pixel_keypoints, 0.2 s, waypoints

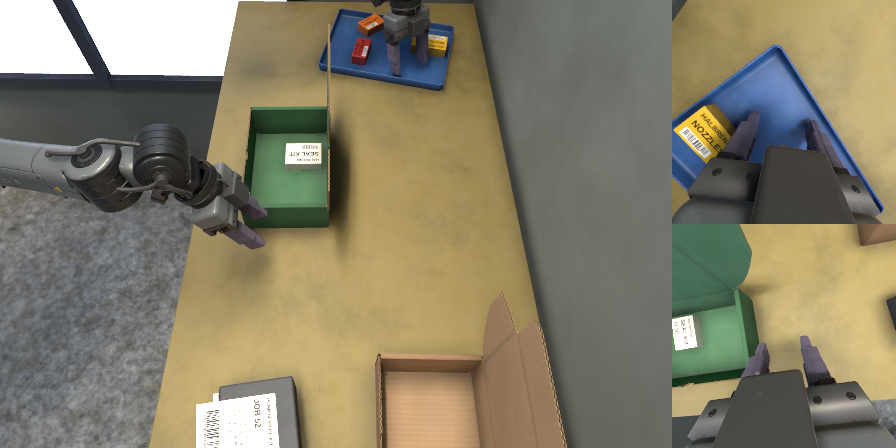R -133 6 788, 47 45 76, 2 86 -51, 46. L 173 -384 1133, 16 71 69, -86 44 -26, 67. Base. Camera 800, 0 -51 -86

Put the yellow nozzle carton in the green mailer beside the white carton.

R371450500 L568177494558264495585246494 B500500500
